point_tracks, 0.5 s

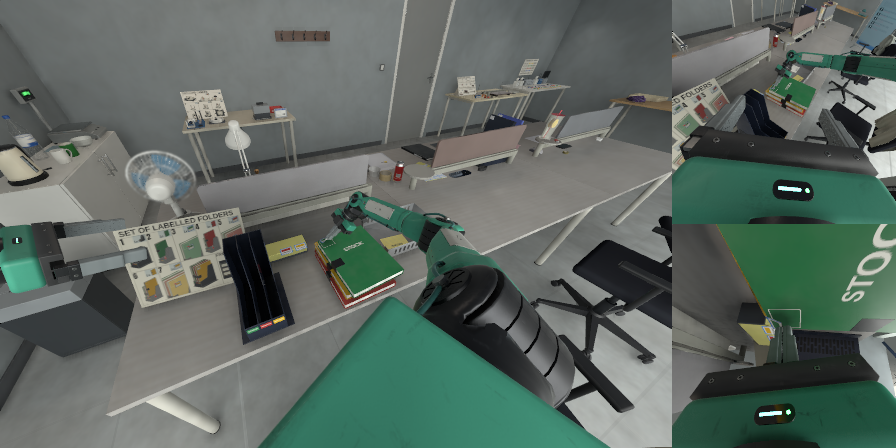R -27 55 986, -62 69 38, 48 71 -52, 0. L -367 25 391, 60 -18 78, 77 40 -50, 110. Base. Camera 791, 0 -77 -64
0: (346.2, 216.3, 0.940)
1: (327.8, 233.7, 0.991)
2: (329.9, 237.1, 0.981)
10: (4.6, 258.0, 0.298)
11: (136.9, 254.9, 0.359)
12: (114.6, 222.6, 0.424)
base: (0.000, 0.000, 0.000)

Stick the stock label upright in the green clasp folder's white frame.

0: (343.9, 215.5, 0.957)
1: (328.0, 235.9, 0.998)
2: (330.1, 238.7, 0.985)
10: (4.4, 258.0, 0.298)
11: (136.8, 254.9, 0.358)
12: (114.6, 222.7, 0.424)
